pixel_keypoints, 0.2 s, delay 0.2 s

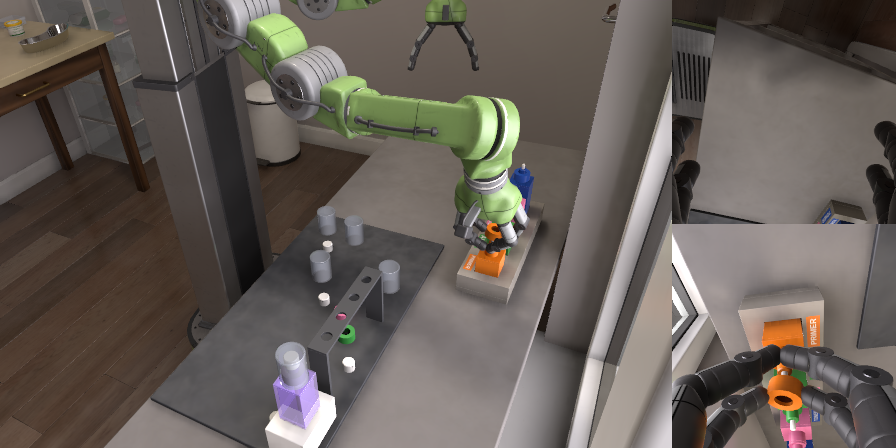R 251 22 924, 25 58 78, -82 -29 48, 0, tips 18 -8 143, 18 5 142, -18 19 146, -18 -20 147. L 254 -380 1342, 4 89 45, 98 5 -18, 126, tips 18 74 147, 18 -74 147, -18 -74 147, -18 74 147. Base. Camera 1453, -6 -80 -59

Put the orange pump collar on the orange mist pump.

R649451501661524498642514504t500493503i500509504m500495499r500506498 L608180500 B500500500
